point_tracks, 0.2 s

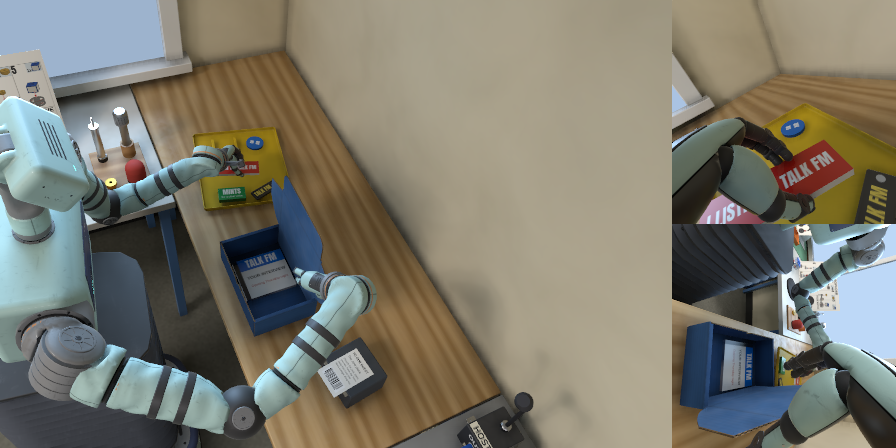R -40 140 1273, 12 21 97, -87 -45 20, 81, tips 13 -10 103, 18 89 104, 3 90 105. L -283 -170 1705, 33 45 83, 12 85 -51, 41, tips 13 -13 105, 18 -64 105, 3 -69 105. Base. Camera 1376, 12 -59 -80
0: (308.4, 280.3, 1.156)
1: (337.0, 297.1, 1.263)
2: (297.5, 275.9, 1.283)
3: (0.013, -0.010, 0.103)
4: (0.018, 0.089, 0.104)
5: (0.003, 0.090, 0.105)
10: (219.5, 142.5, 1.606)
11: (239.8, 173.9, 1.690)
12: (239.1, 157.4, 1.721)
13: (0.013, -0.013, 0.105)
14: (0.018, -0.064, 0.105)
15: (0.003, -0.069, 0.105)
base: (0.000, 0.000, 0.000)

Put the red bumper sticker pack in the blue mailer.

0: (308.4, 280.2, 1.156)
1: (337.0, 297.1, 1.263)
2: (297.5, 275.8, 1.283)
10: (218.9, 147.0, 1.579)
11: (238.7, 178.9, 1.661)
12: (240.5, 166.3, 1.685)
13: (0.013, -0.024, 0.103)
14: (0.018, -0.059, 0.104)
15: (0.004, -0.063, 0.104)
